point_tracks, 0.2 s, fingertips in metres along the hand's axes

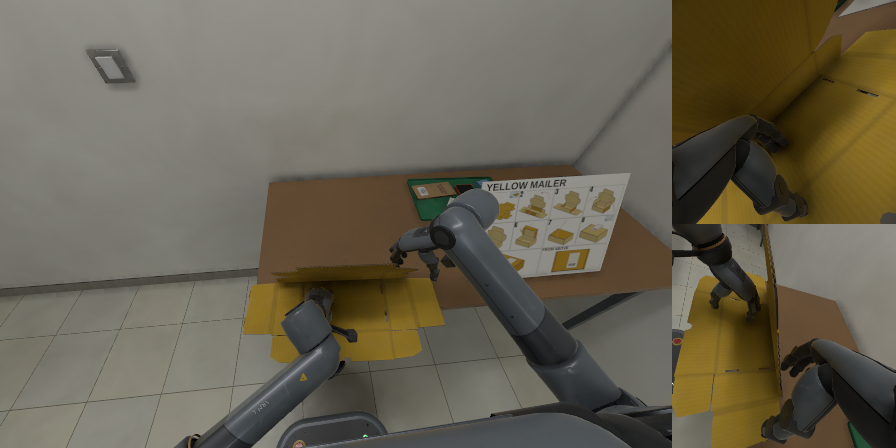R 194 110 629, 22 76 62, -77 -25 58, 73, tips 17 2 123, 28 90 125, 6 92 125, -17 91 121. L -31 249 680, -1 71 71, -10 70 -71, 76, tips 17 0 123, 28 -93 125, 6 -92 124, -17 -94 121. Base. Head -7 49. Camera 1445, 0 -66 -75
0: (412.3, 232.1, 0.555)
1: (432.9, 275.0, 0.602)
2: (396.8, 261.7, 0.656)
3 thumb: (0.017, 0.002, 0.123)
4 index: (0.028, 0.090, 0.125)
5 middle: (0.006, 0.092, 0.125)
6 ring: (-0.017, 0.091, 0.121)
10: (321.9, 293.6, 0.596)
11: (320.8, 335.3, 0.646)
12: (325.4, 300.4, 0.714)
13 thumb: (0.017, 0.000, 0.123)
14 index: (0.028, -0.093, 0.125)
15 middle: (0.006, -0.092, 0.124)
16 ring: (-0.017, -0.094, 0.121)
base: (0.000, 0.000, 0.000)
head: (-0.120, 0.849)

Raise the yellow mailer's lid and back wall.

0: (409.5, 241.6, 0.564)
1: (431.1, 279.9, 0.617)
2: (394.1, 270.2, 0.663)
6 ring: (-0.017, 0.092, 0.121)
10: (321.5, 294.5, 0.611)
11: (319.8, 339.2, 0.651)
12: (325.2, 301.7, 0.730)
14 index: (0.028, -0.094, 0.125)
15 middle: (0.006, -0.112, 0.124)
